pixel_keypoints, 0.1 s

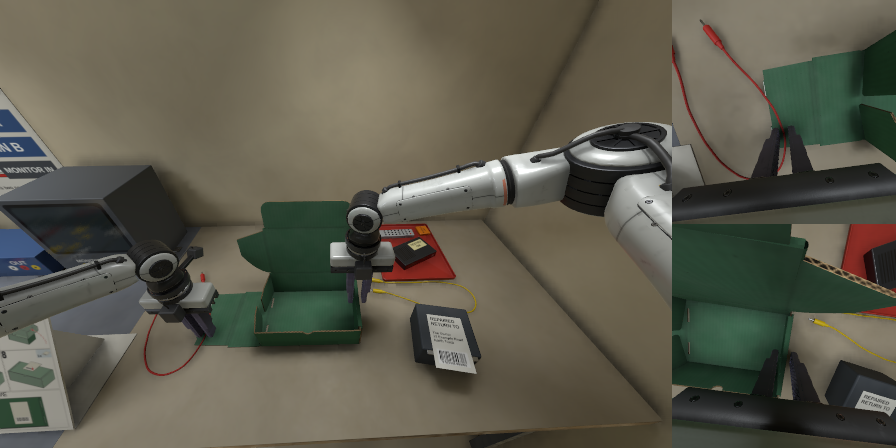R 52 180 558, 0 78 62, 100 -1 2, 22. L -328 268 563, 0 78 62, 100 -1 2, 17. Base. Camera 575, 0 -78 -62

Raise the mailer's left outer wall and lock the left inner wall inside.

R523558501512606500528606501 L350617501374658501365657501 B500500500
